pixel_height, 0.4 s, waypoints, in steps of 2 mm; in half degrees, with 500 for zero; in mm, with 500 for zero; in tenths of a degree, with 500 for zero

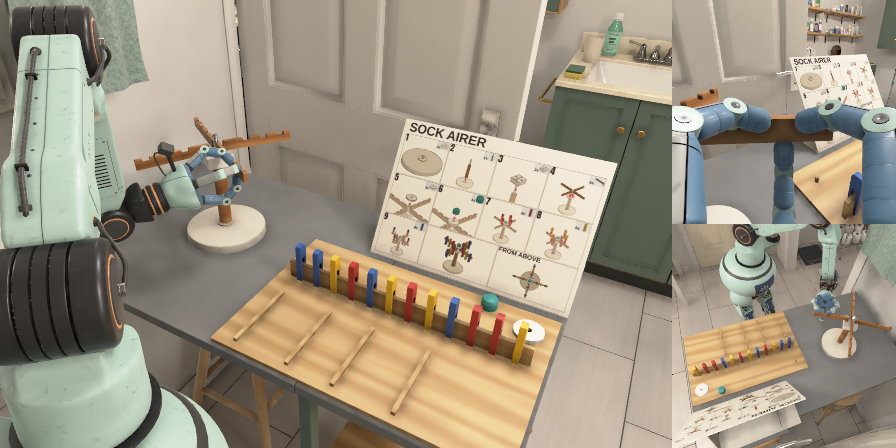R -191 495 952, 88 -18 44, 46 50 -73, 23, tips 0 -21 131, 16 10 132, -17 10 132. Base. Camera 1540, 0 55 83, 100 0 0

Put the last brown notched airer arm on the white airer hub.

R237168521500500500485t500504498i493497496m508496495 B500500500
